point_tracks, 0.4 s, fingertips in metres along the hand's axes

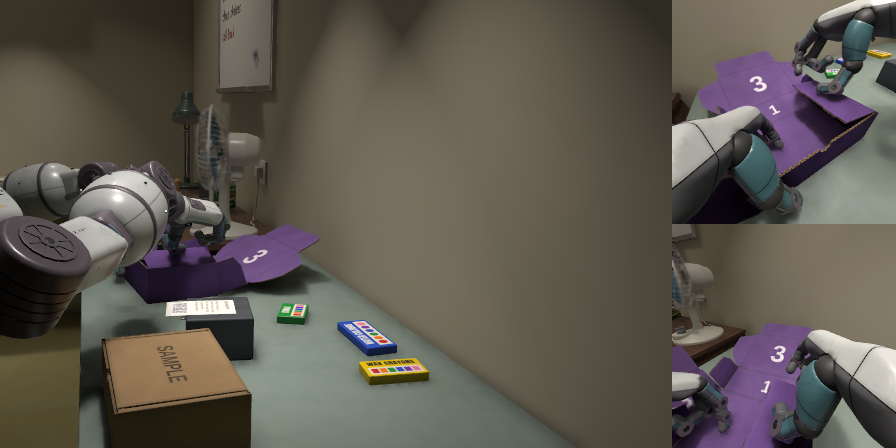R -309 51 1397, -18 72 67, 85 -23 47, 34, tips 23 21 140, 23 96 142, 8 55 93. L -454 110 1471, -1 97 -23, -95 -8 -30, 52, tips 22 -8 153, 22 -106 154, 8 -54 91. Base. Camera 416, 4 -98 -18
0: (198.6, 206.4, 1.316)
1: (185.1, 248.8, 1.384)
2: (208.3, 242.9, 1.410)
3 thumb: (0.023, 0.021, 0.140)
4 index: (0.023, 0.096, 0.142)
5 middle: (0.008, 0.055, 0.093)
10: (146.6, 220.4, 1.499)
11: (126.6, 268.9, 1.460)
12: (158.3, 270.7, 1.482)
13 thumb: (0.022, -0.008, 0.153)
14 index: (0.022, -0.106, 0.154)
15 middle: (0.008, -0.054, 0.091)
base: (0.000, 0.000, 0.000)

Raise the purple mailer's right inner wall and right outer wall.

0: (199.1, 208.2, 1.319)
1: (185.5, 250.6, 1.387)
2: (209.3, 244.6, 1.413)
3 thumb: (0.023, 0.019, 0.140)
4 index: (0.023, 0.096, 0.141)
10: (148.3, 226.6, 1.501)
11: (126.0, 274.2, 1.460)
12: (156.8, 277.5, 1.481)
13 thumb: (0.022, -0.009, 0.154)
14 index: (0.021, -0.105, 0.154)
15 middle: (0.008, -0.054, 0.092)
